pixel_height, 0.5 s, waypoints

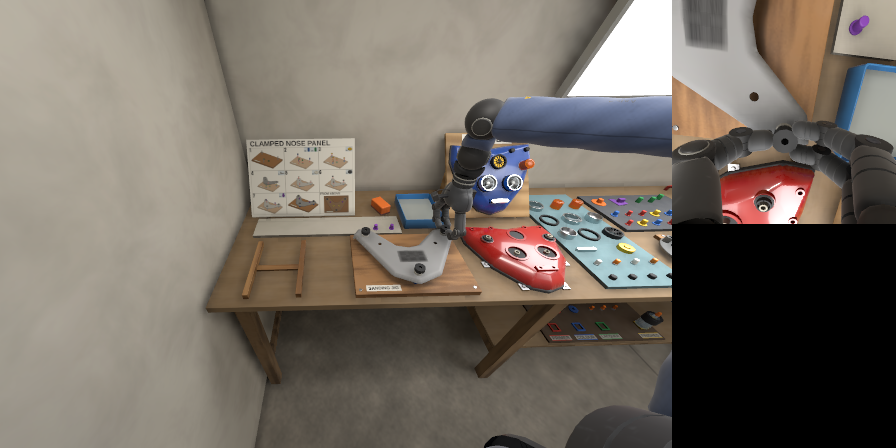R 361 526 602, 0 100 0, -8 0 100, 18, tips 0 -23 158, 15 18 159, -15 17 159. Base. Camera 599, 0 64 77, 100 1 0

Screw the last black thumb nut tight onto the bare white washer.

R444229073500560499485t500508497i500494498m500495498 B500500500
